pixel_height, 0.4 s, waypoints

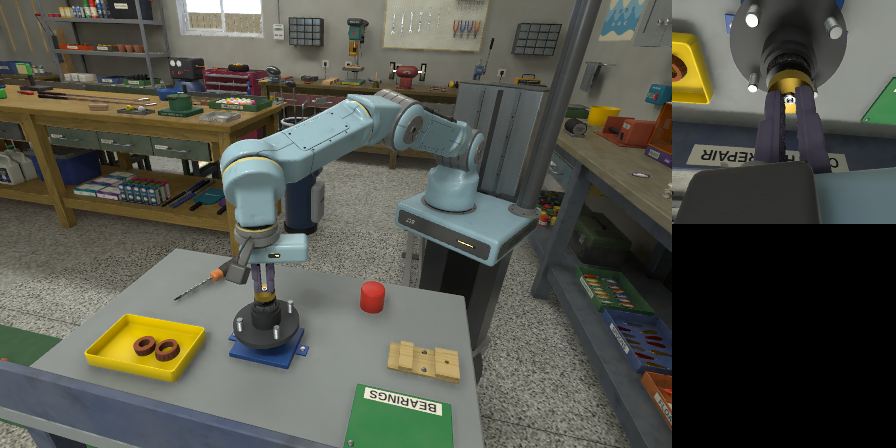R -113 368 482, 0 100 0, 99 0 12, 9. Camera 505, 1 46 89, 100 -3 0

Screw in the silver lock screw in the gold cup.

R261283137499596500491
